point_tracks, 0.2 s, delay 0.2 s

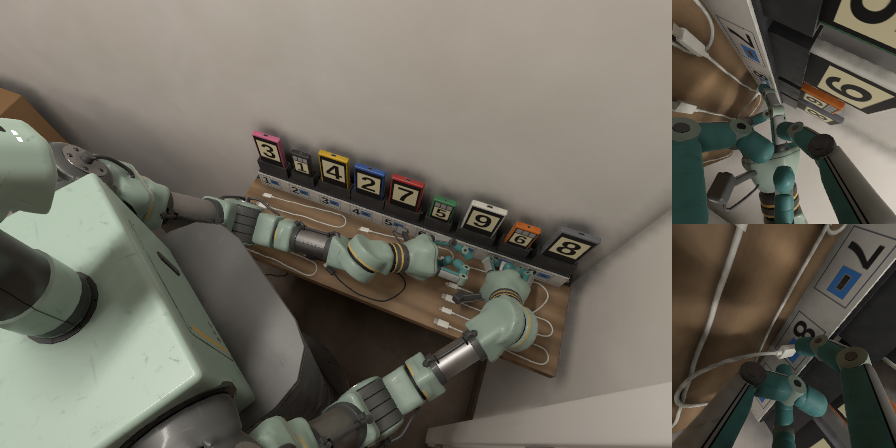R 377 107 909, 34 -28 90, 23 -90 -37, 31, tips 0 28 102, 18 11 147, -18 10 146. L 275 70 852, 95 1 31, 5 -99 -11, 10, tips 0 0 147, 16 -9 109, -17 -10 108. Base. Camera 1705, -5 -48 -88
0: (503.7, 293.8, 0.801)
1: (497.6, 279.9, 0.918)
2: (506.3, 260.7, 0.900)
3: (0.000, 0.028, 0.102)
4: (0.018, 0.011, 0.147)
5: (-0.018, 0.010, 0.146)
10: (414.6, 256.6, 0.814)
11: (465.5, 249.0, 0.851)
12: (464.3, 262.7, 0.854)
13: (0.000, 0.000, 0.147)
14: (0.016, -0.009, 0.109)
15: (-0.017, -0.010, 0.108)
base: (0.000, 0.000, 0.000)

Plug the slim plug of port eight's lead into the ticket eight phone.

0: (506.7, 294.2, 0.774)
1: (497.8, 279.6, 0.892)
2: (505.4, 259.4, 0.875)
4: (0.018, 0.010, 0.146)
10: (400.7, 255.6, 0.808)
11: (450.4, 255.9, 0.852)
12: (445.0, 267.9, 0.862)
14: (0.016, -0.010, 0.109)
